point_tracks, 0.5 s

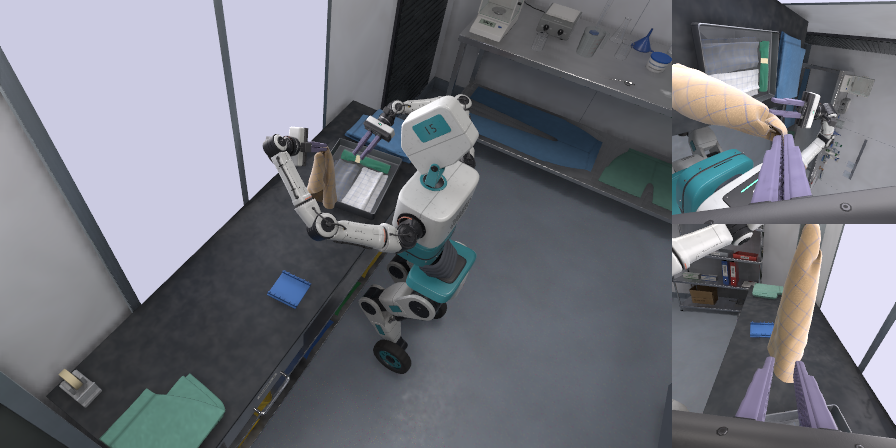R 96 -291 1963, -61 78 -14, -76 -53 37, 27. L -50 -280 1715, 57 -12 81, 8 -98 -20, 2. Base. Camera 1639, 6 -62 -78
0: (375.2, 131.8, 1.980)
1: (362.5, 156.1, 1.954)
2: (353.6, 150.7, 1.971)
10: (300.8, 145.7, 1.617)
11: (321.6, 143.1, 1.713)
12: (321.2, 149.3, 1.717)
base: (0.000, 0.000, 0.000)

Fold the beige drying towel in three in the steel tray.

10: (300.4, 146.8, 1.618)
11: (320.5, 144.4, 1.716)
12: (321.6, 149.8, 1.716)
